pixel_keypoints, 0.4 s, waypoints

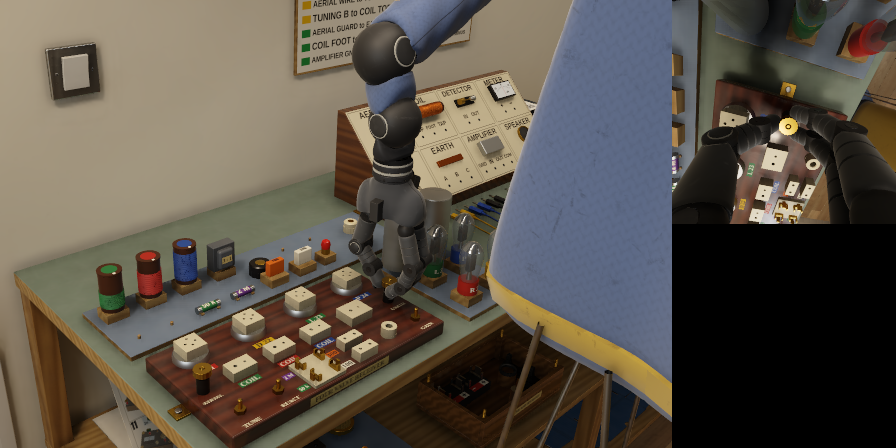R 81 88 1197, -2 89 45, 82 27 -51, 10, tips 0 -15 176, 15 17 177, -15 18 178. Base. Camera 670, 4 -89 -44

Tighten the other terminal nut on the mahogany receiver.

R554478500550575501553585499t500520490i500484493m500483493 B500500500
